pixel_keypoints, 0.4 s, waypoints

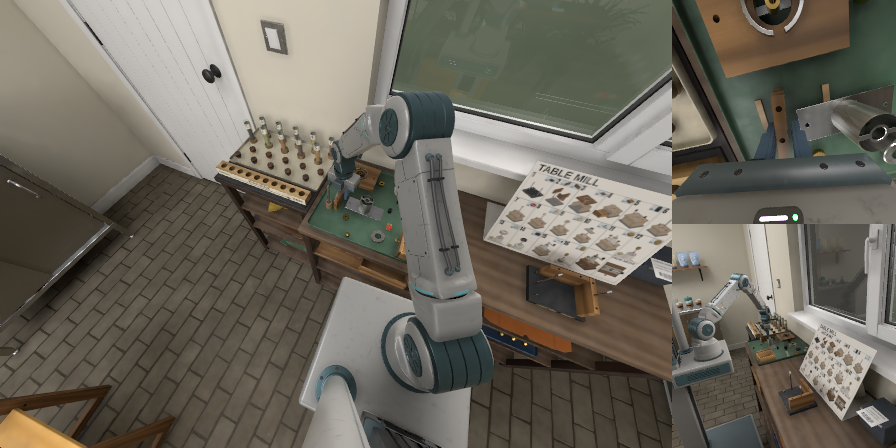R 29 -116 892, 1 51 86, 85 45 -27, 20. Base. Camera 754, 0 -50 -87

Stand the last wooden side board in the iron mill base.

R507422491505452489508455495 B500500500
